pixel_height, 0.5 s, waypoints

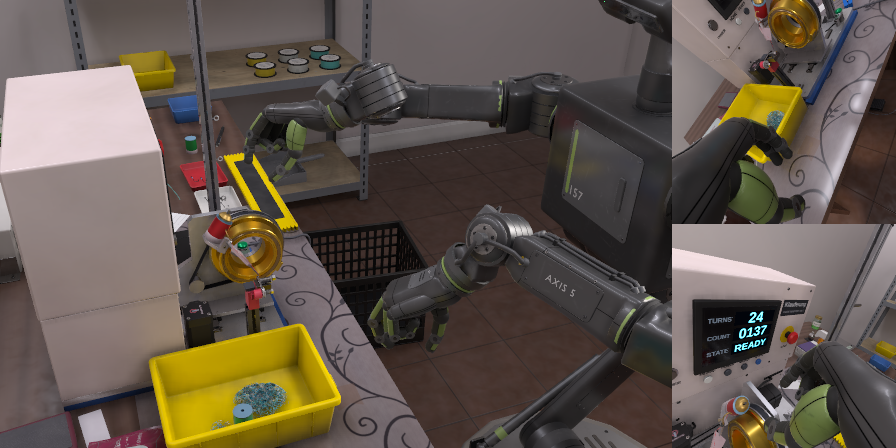R -116 504 1015, -48 86 -16, -74 -31 59, 23, tips 15 20 124, 15 74 126, 6 43 74, -10 41 66, -21 40 59. L 104 671 795, 1 100 0, 96 -1 -27, 42, tips 15 -19 125, 24 -76 126, 6 -76 126, -10 -40 66, -21 -39 60. Camera 811, 0 52 86, 100 0 0

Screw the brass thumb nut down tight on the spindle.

R264160314500500500500t500500500i500500499m500500500r500500499l500500500 L409338141500500500499t500500500i500500500m500500500r500500499l500500500
